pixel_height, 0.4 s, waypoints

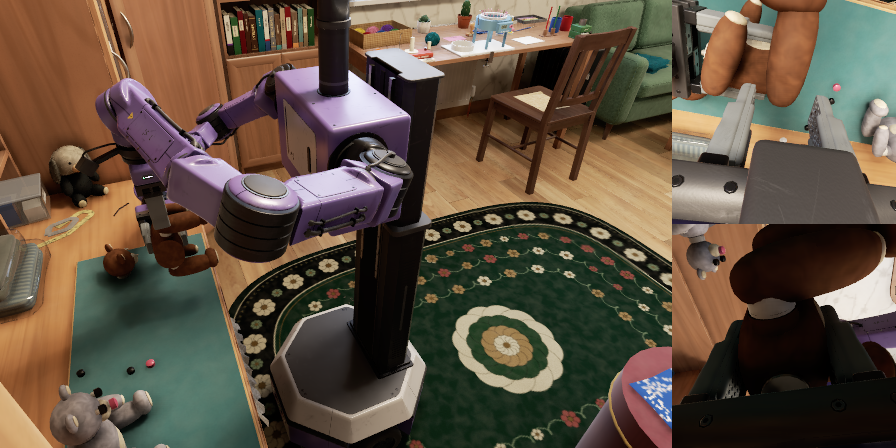R -347 584 702, 42 -1 -91, 91 2 42, 56. L -334 496 677, -1 100 0, 42 0 -91, 46. Base. Camera 757, 0 61 79, 100 0 0

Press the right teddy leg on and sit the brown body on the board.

R163249161527498514491 L126259198500437500486 B500500500
